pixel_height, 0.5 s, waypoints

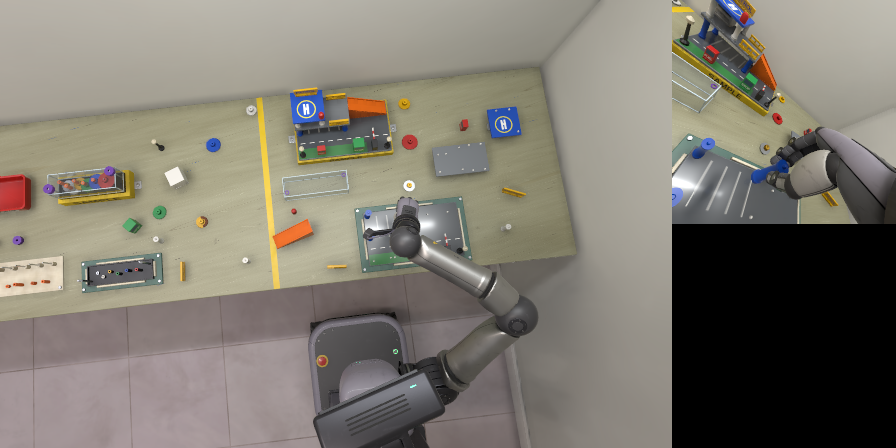R 165 1166 217, 0 100 -1, 27 0 96, 6, tips 13 30 104, 20 49 105, 5 49 105, -8 36 47. Base. Camera 1319, 0 99 16, 100 0 0

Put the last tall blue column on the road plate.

R399213153500500500494t501511496i499493497m501495498r500500500 B503477499
